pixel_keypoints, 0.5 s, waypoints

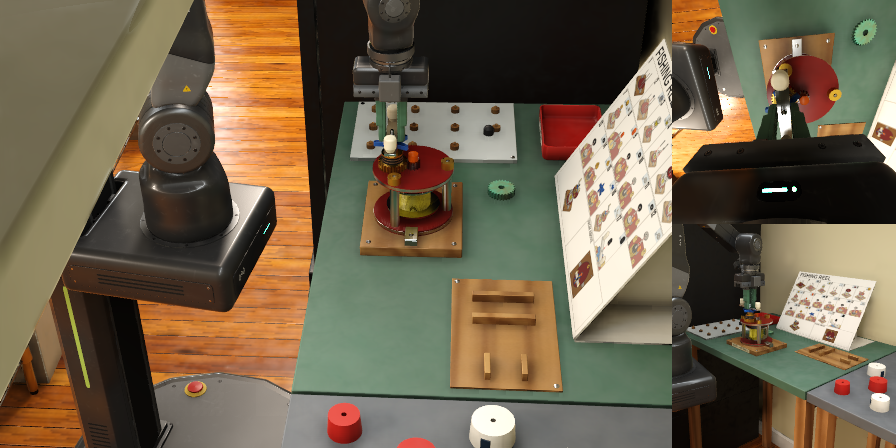R 87 -142 1706, 4 82 58, 99 2 -10, 17. Base. Camera 1041, -4 -81 -58

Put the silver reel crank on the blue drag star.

R554259500537362501571362499 B500500500
